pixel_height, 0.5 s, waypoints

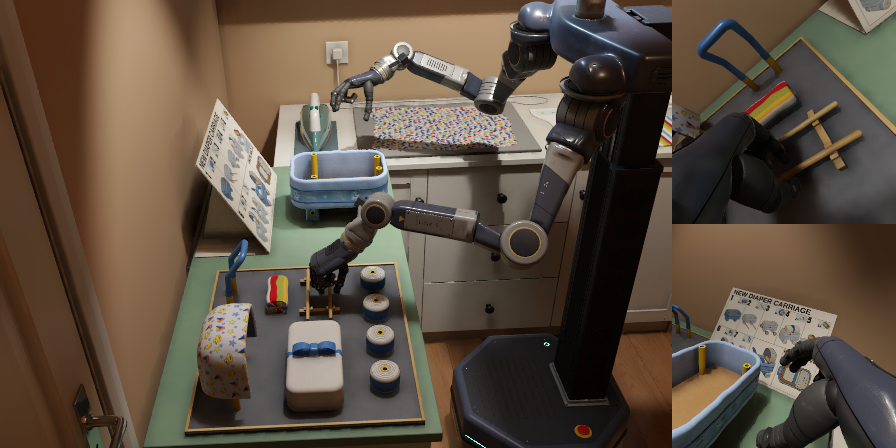R 19 752 1805, -26 79 -56, -90 -40 -15, 79, tips 15 0 125, 24 94 126, 6 94 125, -10 40 67, -22 39 60. L -48 935 1217, 1 100 -1, 100 -1 7, 9, tips 15 -30 124, 15 -64 125, 6 -44 74, -10 -40 66, -22 -39 59. Base. Camera 973, -2 53 85, 100 3 0

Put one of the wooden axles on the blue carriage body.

R350111221500500500501t500500500i500500500m500500500r500500500l501500499 L327287045557504504500t500500500i500500500m500500499r500500499l500500500 B500500500
